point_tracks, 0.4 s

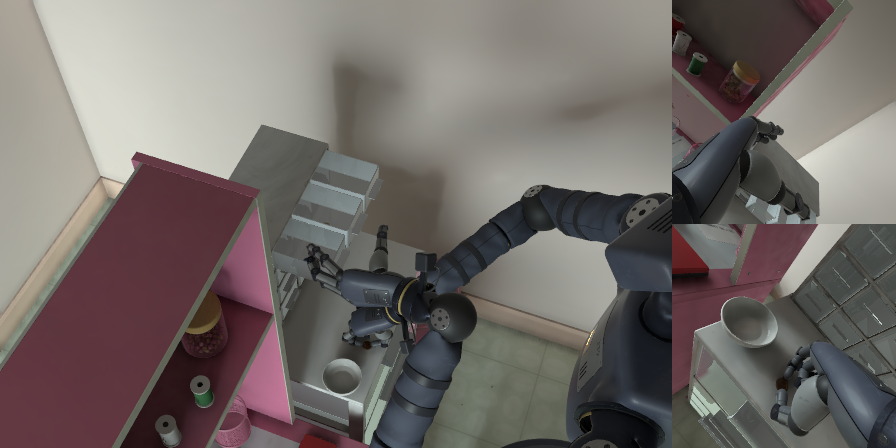R 68 267 1857, 2 58 81, -100 -5 7, 8, tips 18 30 106, 18 62 108, 6 44 69, -10 40 61, -21 39 55. L 19 28 1343, -23 -65 73, 96 -29 5, 96, tips 15 12 123, 21 -106 124, 4 -106 125, -13 -107 122, -28 -104 102. Camera 1663, -2 -59 -81
0: (366.1, 317.3, 1.759)
1: (372.1, 344.5, 1.856)
2: (359.6, 343.7, 1.858)
3: (0.018, 0.030, 0.106)
4: (0.018, 0.062, 0.108)
5: (0.006, 0.044, 0.069)
6: (-0.010, 0.040, 0.061)
7: (-0.021, 0.039, 0.055)
10: (366.4, 294.0, 1.256)
11: (381.8, 230.4, 1.346)
12: (312.2, 251.2, 1.340)
13: (0.015, 0.012, 0.123)
14: (0.021, -0.106, 0.124)
15: (0.004, -0.106, 0.125)
16: (-0.013, -0.107, 0.122)
17: (-0.028, -0.104, 0.102)

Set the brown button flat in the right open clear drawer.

0: (366.1, 313.1, 1.746)
1: (370.3, 340.7, 1.843)
2: (361.2, 340.1, 1.844)
3: (0.017, 0.033, 0.105)
4: (0.018, 0.058, 0.106)
5: (0.006, 0.044, 0.065)
6: (-0.010, 0.040, 0.059)
7: (-0.021, 0.040, 0.053)
10: (366.5, 293.9, 1.256)
11: (382.0, 230.3, 1.346)
12: (312.3, 251.1, 1.340)
